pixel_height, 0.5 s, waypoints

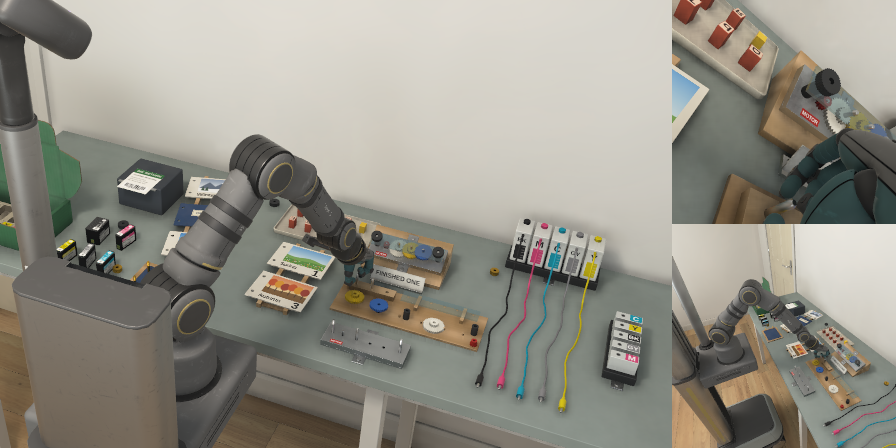R 124 1141 1455, -1 100 0, 65 1 76, 7, tips 14 25 90, 15 54 92, 6 36 62. Base. Camera 1166, 4 56 83, 100 -7 0

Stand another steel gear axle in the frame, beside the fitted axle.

R356280025500500499493t500504500i501491500m500500500 B500500500
